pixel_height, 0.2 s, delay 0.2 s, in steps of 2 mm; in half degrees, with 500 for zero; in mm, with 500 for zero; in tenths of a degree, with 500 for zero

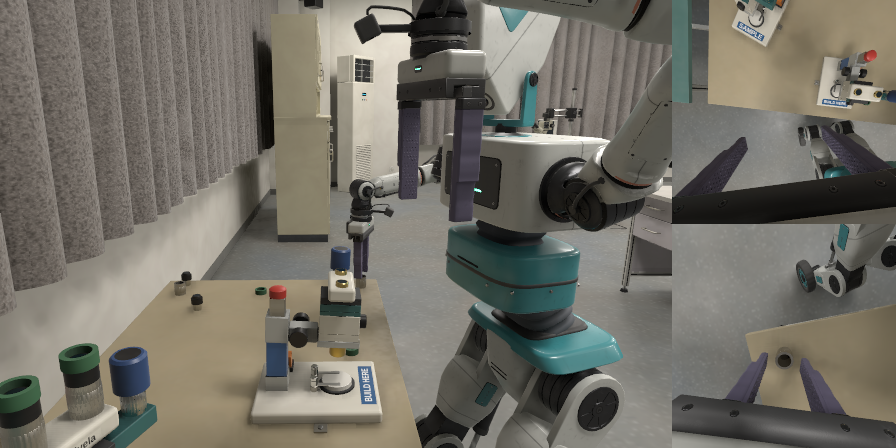R 78 492 1397, 0 100 0, -32 0 -95, 56. L 117 106 566, 0 100 0, -27 0 96, 128. Base. Camera 1284, 0 24 97, 100 0 0

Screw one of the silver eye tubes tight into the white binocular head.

R360279382500500500494 L430198589 B500500500
